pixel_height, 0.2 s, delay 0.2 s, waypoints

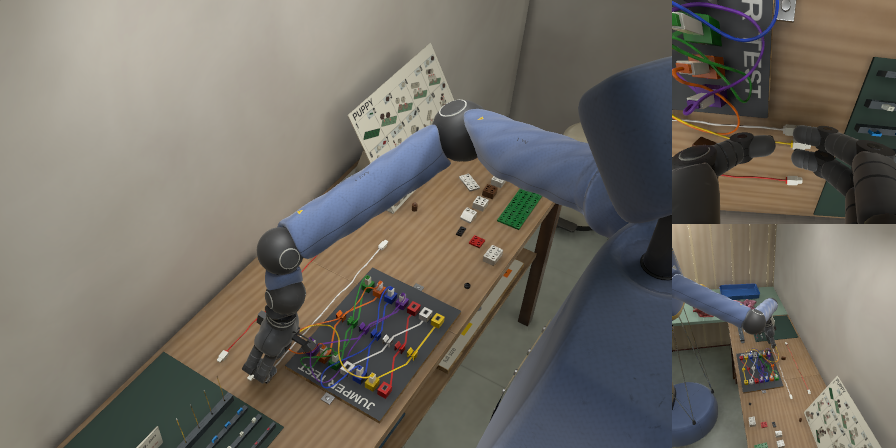R -153 1406 1024, -17 98 11, -54 0 -84, 19, tips 0 -21 158, 15 20 160, -15 20 160. Base. Camera 1445, -1 69 72, 100 1 0

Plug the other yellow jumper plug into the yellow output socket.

R270364031500501501496t500503500i500497499m500497500 B500500500
